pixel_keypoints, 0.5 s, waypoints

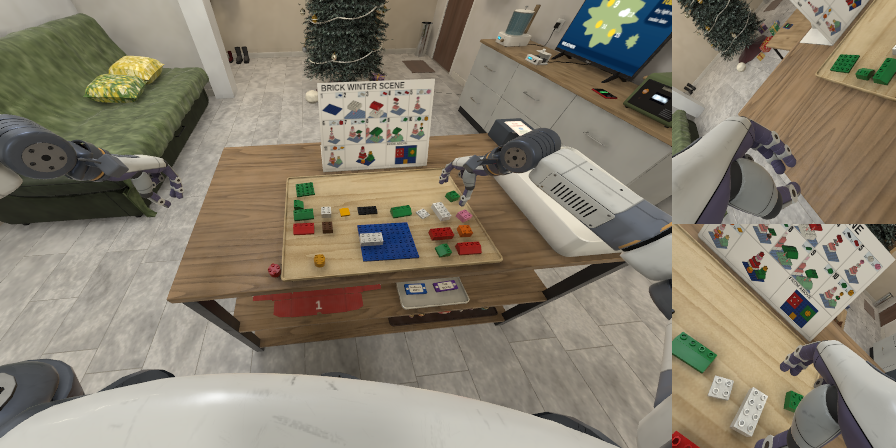R 343 -100 657, 0 62 78, -23 -76 61, 83, tips 15 -3 124, 23 93 125, 6 97 125, -10 40 67, -21 39 60. L -391 -62 529, 0 62 78, -26 76 -60, 16, tips 15 -31 124, 24 -62 126, 6 -62 125, -10 -40 66, -22 -39 60. Base. Head 5 51. Camera 1364, 0 -63 -78

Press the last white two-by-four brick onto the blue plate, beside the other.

R625418564616478569602452542t500519500i500490500m500489499r500500497l500500498 L299393500330465504339453496t500500500i500500500m500499501r500500500l500499500 B500500500
